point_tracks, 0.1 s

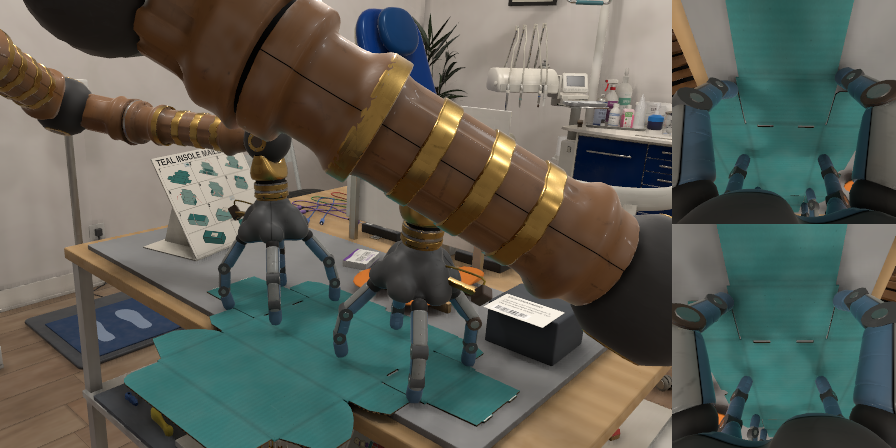R 103 194 932, -10 93 36, -99 -9 -5, 173, tips 0 -100 178, 100 -3 177, 0 93 179, -93 0 179. L -105 130 1116, 5 98 21, -4 -21 98, 182, tips 0 101 179, 88 -9 180, 0 -100 179, -100 0 179. Base. Camera 1308, 3 -96 -29
0: (413.8, 279.7, 0.890)
1: (464.8, 355.2, 0.937)
2: (339.4, 345.5, 0.928)
3: (0.000, -0.100, 0.178)
4: (0.100, -0.003, 0.177)
5: (0.000, 0.093, 0.179)
6: (-0.093, 0.000, 0.179)
10: (273.1, 230.1, 1.091)
11: (280.2, 278.0, 1.214)
12: (274.4, 313.7, 1.017)
13: (0.000, 0.101, 0.179)
14: (0.088, -0.009, 0.180)
15: (0.000, -0.100, 0.179)
16: (-0.100, 0.000, 0.179)
base: (0.000, 0.000, 0.000)

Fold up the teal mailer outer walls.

0: (392.0, 273.4, 0.923)
1: (437.5, 345.3, 0.978)
2: (320.1, 335.2, 0.960)
3: (0.000, -0.096, 0.179)
4: (0.094, 0.000, 0.179)
10: (254.1, 227.9, 1.123)
11: (263.5, 275.4, 1.245)
12: (256.6, 308.2, 1.049)
13: (0.000, 0.099, 0.179)
14: (0.099, 0.000, 0.179)
15: (0.000, -0.098, 0.179)
16: (-0.098, 0.000, 0.179)
